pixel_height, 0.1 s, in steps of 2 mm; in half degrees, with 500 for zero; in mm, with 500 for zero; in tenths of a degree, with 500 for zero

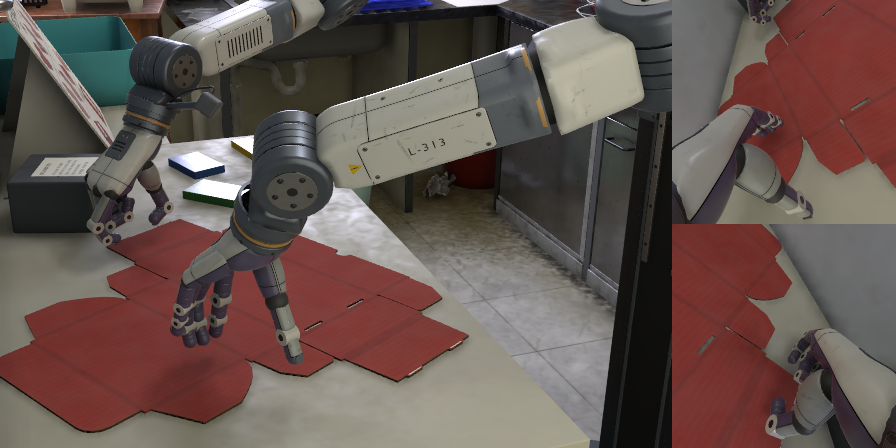R -261 509 1157, 9 99 9, -67 13 -73, 30, tips 16 16 107, 16 79 107, 6 44 74, -10 40 66, -22 39 60. L -87 486 845, 10 99 -9, 76 -14 -64, 96, tips 15 12 123, 21 -106 124, 4 -107 126, -13 -107 122, -28 -104 102. Base. Camera 1311, 0 39 92, 100 0 0

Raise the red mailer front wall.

R128237400501499500499t501500500m500500500r500500499l500500500 L249339412500500500500t500500500m500500500 B500500500
